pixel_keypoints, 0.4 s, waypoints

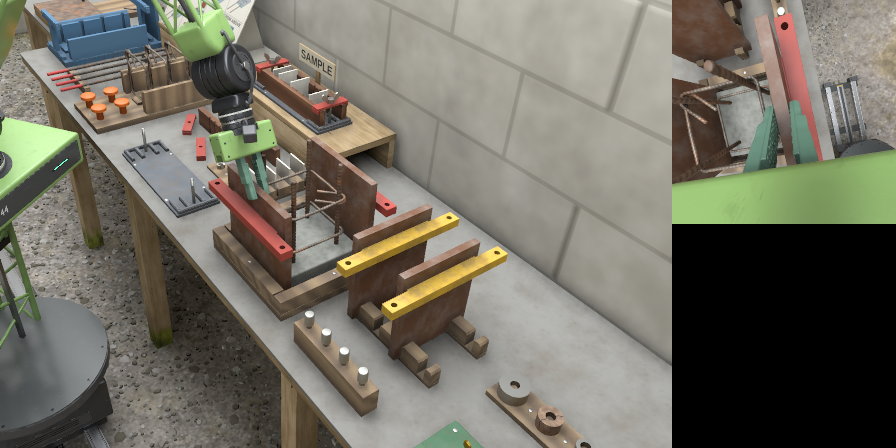R -144 -47 1285, 25 94 22, -80 32 -50, 16. Base. Camera 950, 5 -79 -61

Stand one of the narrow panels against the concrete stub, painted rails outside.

R406370500435455502412468497 B500500500
